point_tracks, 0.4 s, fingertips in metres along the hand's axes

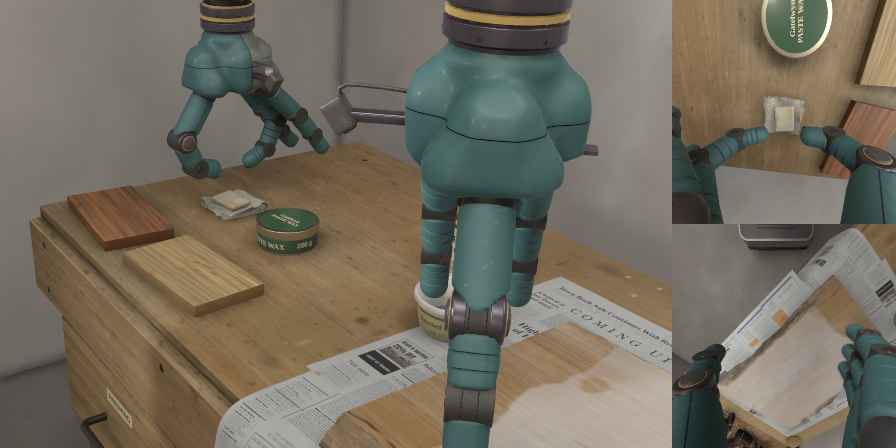R 105 90 712, -3 92 40, 17 -39 91, 202, tips 0 -119 232, 37 116 235, 0 116 235, -37 116 235. L -170 -87 1510, -2 91 41, -73 27 -63, 49, tips 0 40 208, 37 -163 207, 0 -37 211, -37 -157 213. Camera 598, 3 -92 -40
0: (486.6, 195.6, 0.664)
1: (465.9, 424.2, 0.611)
2: (475.6, 276.6, 0.812)
3 thumb: (0.000, -0.119, 0.232)
4 index: (0.037, 0.116, 0.235)
5 middle: (0.000, 0.116, 0.235)
6 ring: (-0.037, 0.116, 0.235)
10: (229.1, 98.8, 1.461)
11: (214.0, 174.6, 1.488)
12: (247.7, 164.9, 1.531)
13 thumb: (0.000, 0.040, 0.208)
14 index: (0.037, -0.163, 0.207)
15 middle: (0.000, -0.037, 0.211)
16 ring: (-0.037, -0.157, 0.213)

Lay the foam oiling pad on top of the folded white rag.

0: (486.3, 195.7, 0.663)
1: (465.8, 424.5, 0.611)
2: (475.6, 276.4, 0.812)
10: (228.4, 53.7, 1.433)
11: (212.6, 131.7, 1.460)
12: (246.8, 123.6, 1.503)
14 index: (0.037, -0.164, 0.206)
16 ring: (-0.037, -0.164, 0.207)
